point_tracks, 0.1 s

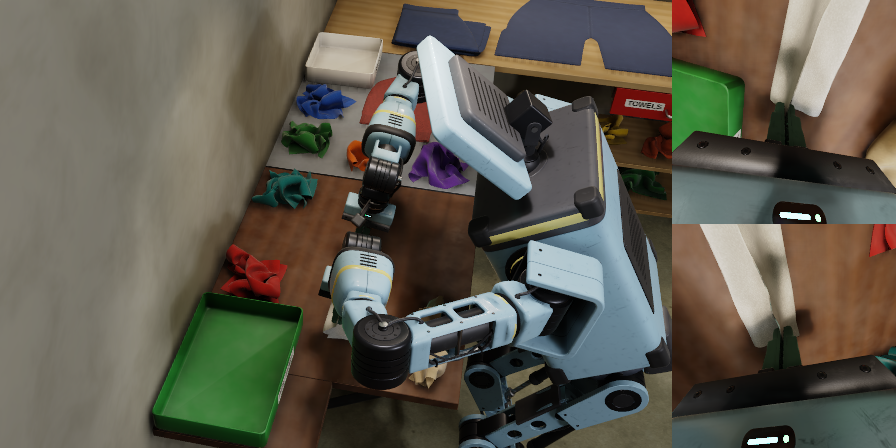R 54 43 1958, -21 72 66, -96 -29 0, 2. L 5 198 1781, -21 69 69, 96 28 0, 2. Base. Camera 1387, 3 -75 -67
0: (370.4, 203.6, 1.879)
1: (362.5, 242.6, 1.958)
2: (353.5, 239.9, 1.958)
10: (349.8, 279.5, 1.698)
11: (342.4, 317.4, 1.781)
12: (332.5, 314.5, 1.781)
base: (0.000, 0.000, 0.000)

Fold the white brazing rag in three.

0: (380.8, 211.1, 1.886)
1: (368.5, 248.4, 1.966)
2: (360.4, 245.5, 1.965)
10: (361.6, 286.7, 1.706)
11: (349.2, 323.1, 1.789)
12: (340.3, 320.0, 1.788)
